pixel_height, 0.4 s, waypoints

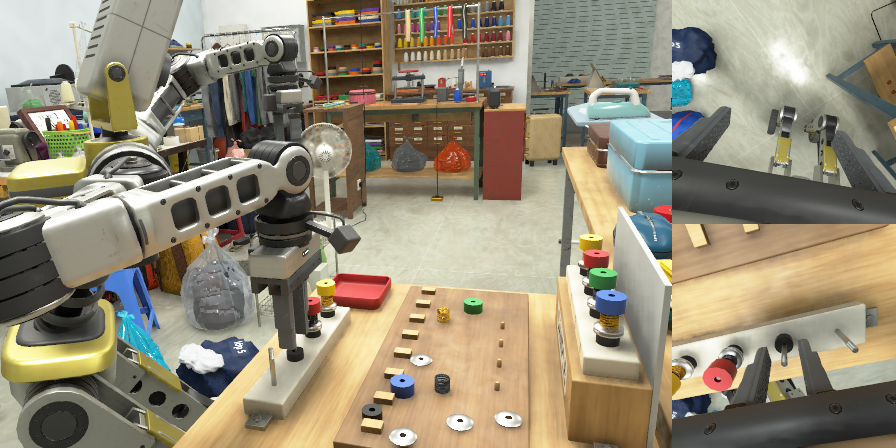R -71 318 632, 0 100 0, -32 0 -95, 31. L -119 165 1263, 0 100 0, 38 0 -92, 110. Base. Camera 377, -2 27 96, 100 6 0

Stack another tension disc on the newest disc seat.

R337297102500500500507 L287143212 B500500500
